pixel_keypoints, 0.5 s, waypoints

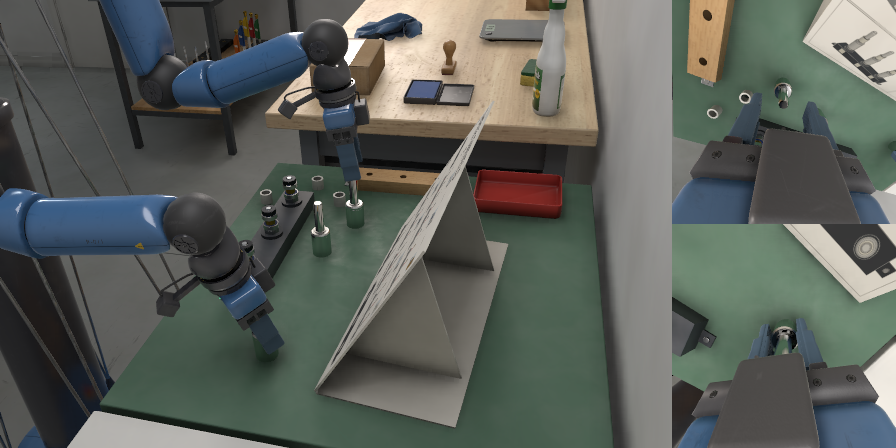R -100 157 940, 32 71 63, 49 45 -75, 33. L 30 -106 1171, 21 83 52, -7 54 -84, 56. Base. Camera 669, -7 -84 -54

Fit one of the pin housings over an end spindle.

R385506494419590480423601506 L502318500 B500500500
